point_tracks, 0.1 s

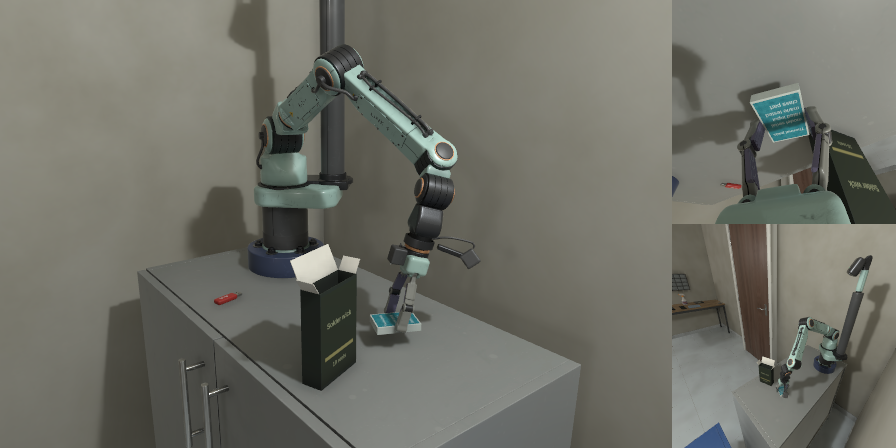R 95 141 845, -26 94 21, 19 27 -94, 47. Camera 412, 0 -96 -27
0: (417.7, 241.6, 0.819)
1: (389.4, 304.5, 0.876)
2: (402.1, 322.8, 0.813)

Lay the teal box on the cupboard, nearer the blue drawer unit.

0: (445.9, 250.9, 0.776)
1: (412.8, 318.1, 0.828)
2: (433.4, 337.4, 0.768)
